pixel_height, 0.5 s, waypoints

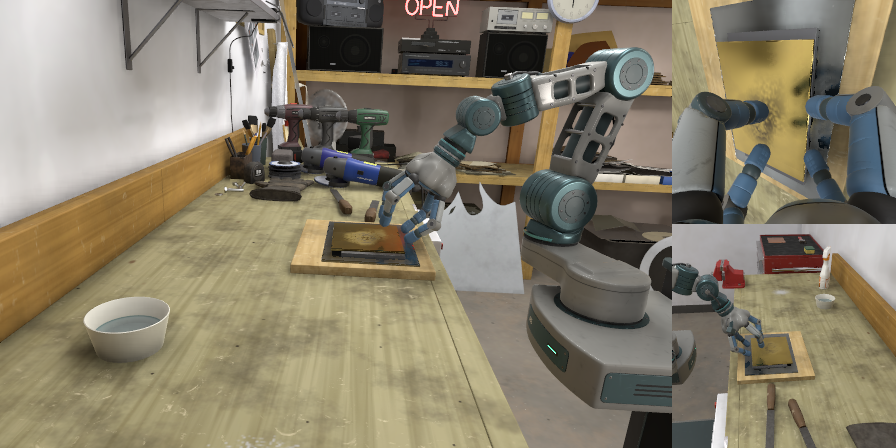R 135 275 967, -53 85 2, 57 38 -73, 61, tips 0 -35 157, 43 0 156, 0 46 157, -35 0 157. Camera 337, 1 28 96, 100 -4 0

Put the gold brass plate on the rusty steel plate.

R402223060500500500489t500500500i492500501m500489500r500500500
